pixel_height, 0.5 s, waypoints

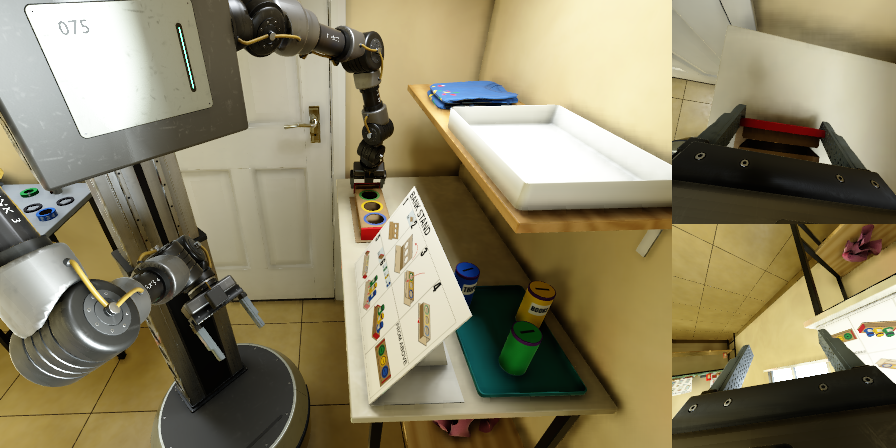R -207 605 455, 60 64 -49, 64 0 77, 91. L 112 654 1194, 0 88 47, 100 1 -1, 101. Base. Camera 700, -1 57 82, 100 1 0

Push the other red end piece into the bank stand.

R239337095 L366185043500500500498 B500500500
